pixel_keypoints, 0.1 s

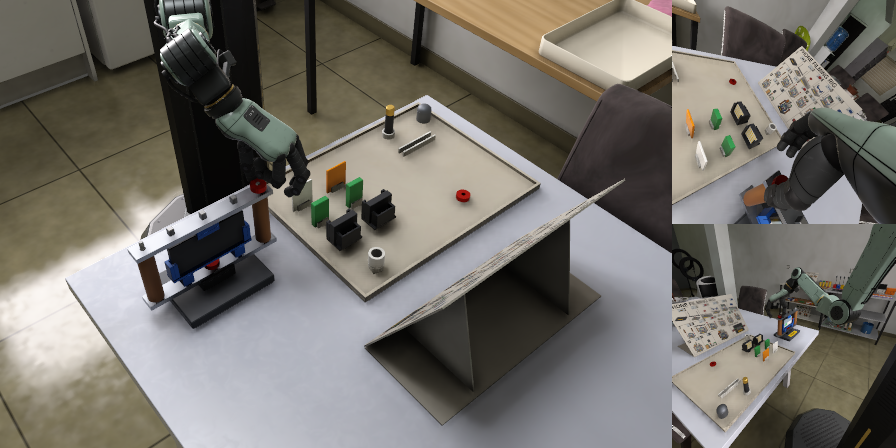R -111 -79 1230, -1 70 71, 93 26 -24, 58, tips 20 14 149, 31 91 150, 8 91 150, -13 48 79. Base. Camera 1778, 1 -70 -71

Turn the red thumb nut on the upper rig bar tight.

R441354497429429496461441499t502508500i500500500m500500500r500500499 B500500500
